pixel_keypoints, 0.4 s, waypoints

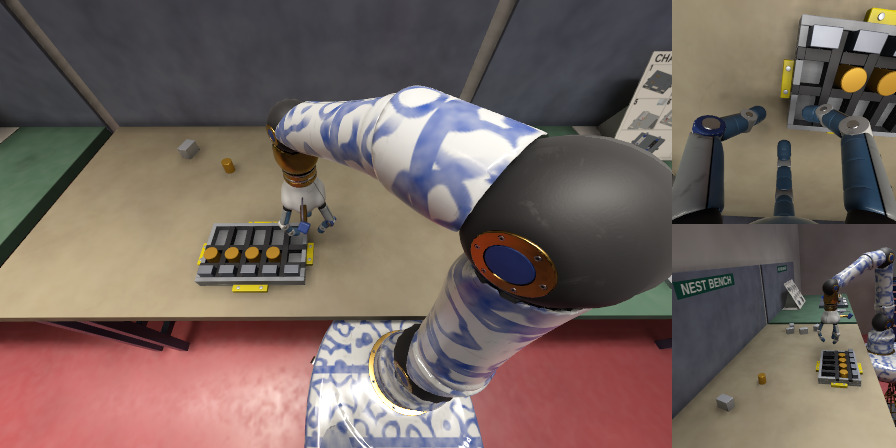R -64 -1 572, 0 57 82, -91 -33 23, 48, tips 0 -32 146, 28 16 147, -28 16 147. Base. Head 0 55. Camera 1416, 0 -57 -82

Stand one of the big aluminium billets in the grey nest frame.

R532394592542456580513448572t500500500i500500500m500500500 B500500500 E499500
